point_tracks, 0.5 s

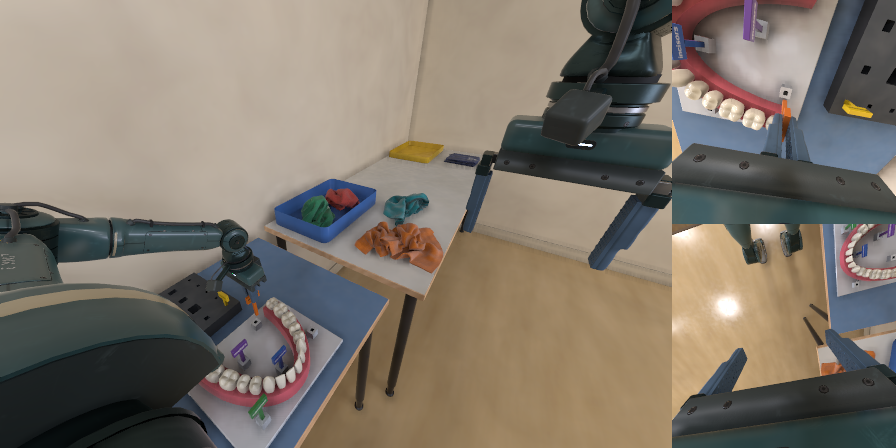R 219 14 278, 0 85 52, -82 -30 49, 110. L -229 198 672, 4 82 57, -82 -29 49, 7. Base. Camera 650, 0 -85 -52
0: (584.4, 122.0, 0.215)
1: (606.4, 256.4, 0.246)
2: (466.2, 218.5, 0.310)
10: (239.8, 263.3, 0.603)
11: (248.2, 293.1, 0.678)
12: (254.7, 297.5, 0.665)
base: (0.000, 0.000, 0.000)

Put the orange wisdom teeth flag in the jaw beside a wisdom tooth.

0: (584.5, 122.0, 0.215)
1: (606.5, 256.5, 0.246)
2: (466.2, 218.6, 0.310)
10: (239.3, 266.3, 0.604)
11: (247.9, 295.8, 0.679)
12: (254.2, 300.0, 0.666)
